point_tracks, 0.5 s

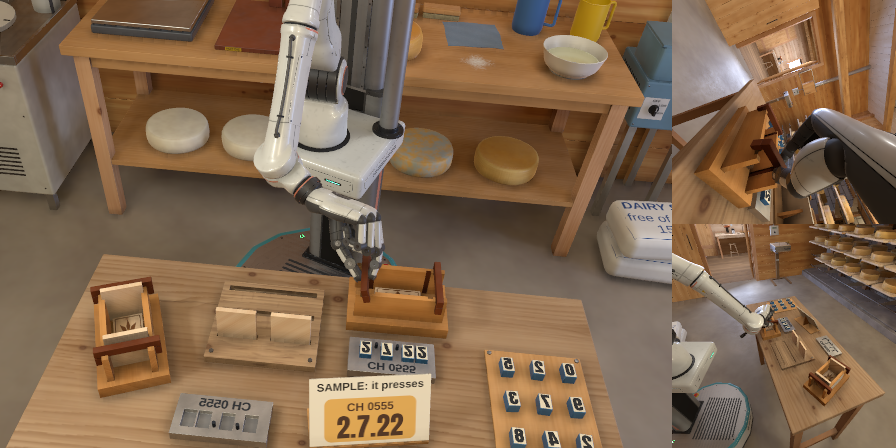R 59 100 1337, 18 98 6, 96 -16 -24, 0, tips 21 53 176, 23 81 178, 10 65 89, -14 62 80, -31 60 72. Base. Camera 1074, 6 -75 -66
0: (353.0, 214.3, 1.330)
1: (358.8, 271.4, 1.339)
2: (368.0, 270.0, 1.334)
3: (0.021, 0.053, 0.176)
4: (0.023, 0.081, 0.178)
5: (0.010, 0.065, 0.089)
6: (-0.014, 0.062, 0.080)
7: (-0.031, 0.060, 0.072)
base: (0.000, 0.000, 0.000)

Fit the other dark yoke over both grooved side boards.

0: (352.1, 217.9, 1.336)
1: (357.0, 274.7, 1.346)
2: (366.2, 273.5, 1.342)
3: (0.027, 0.087, 0.161)
4: (0.029, 0.047, 0.162)
5: (0.009, 0.064, 0.089)
6: (-0.014, 0.062, 0.079)
7: (-0.031, 0.059, 0.072)
